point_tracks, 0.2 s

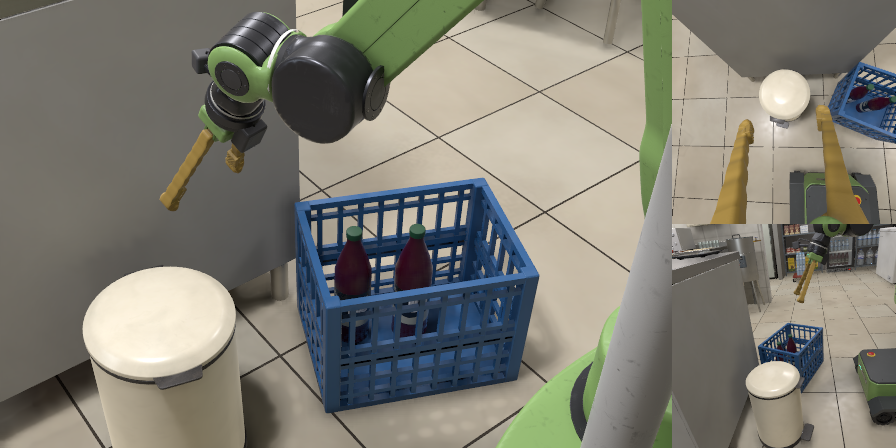R -174 -57 1194, -33 49 81, 68 -47 56, 96. Camera 1457, 1 -76 -65
0: (223.4, 127.6, 1.097)
1: (167.7, 200.0, 1.161)
2: (234.9, 160.7, 1.226)

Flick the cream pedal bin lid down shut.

done
